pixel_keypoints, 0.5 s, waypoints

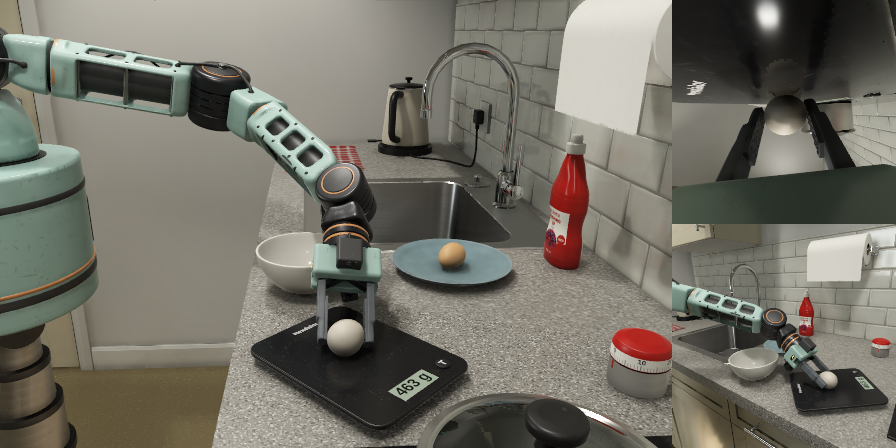R 11 143 683, -2 79 -61, 99 8 8, 45. Camera 387, 0 -95 -32

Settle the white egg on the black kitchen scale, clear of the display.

R509551499484672500533677500
